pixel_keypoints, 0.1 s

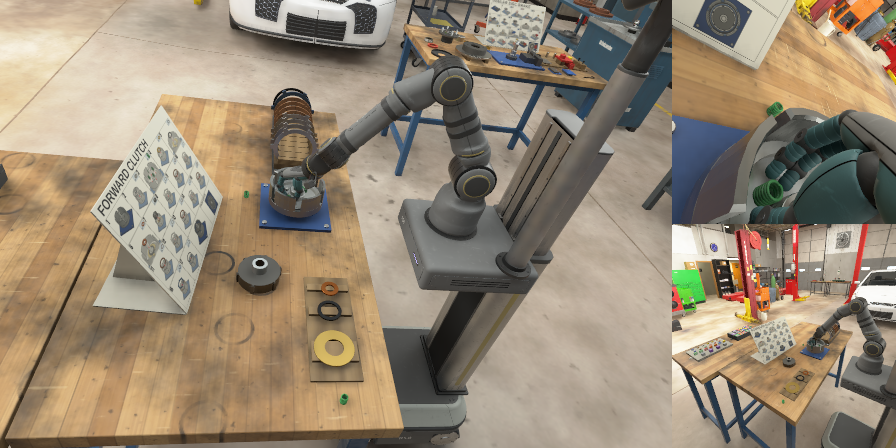R -131 -77 1223, -18 76 63, -82 -47 33, 22, tips 13 22 104, 20 56 105, 6 57 106. Base. Camera 1660, 17 -76 -63

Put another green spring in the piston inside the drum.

R458401497459462496446450498t500500500i500501500m500501500 B500500500
